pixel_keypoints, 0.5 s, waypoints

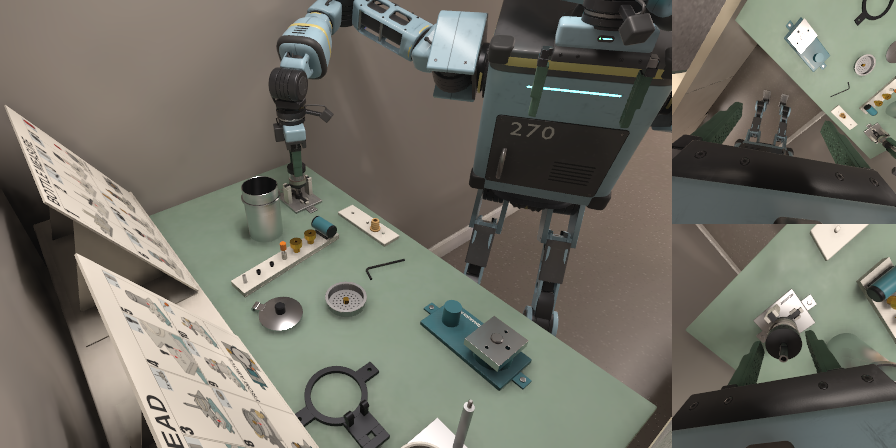R -102 -150 1122, 3 79 61, 21 59 -78, 59. L 350 -161 635, 2 79 61, -93 -21 31, 110. Camera 666, -3 -79 -61

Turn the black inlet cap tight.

R455345500459403493460419507
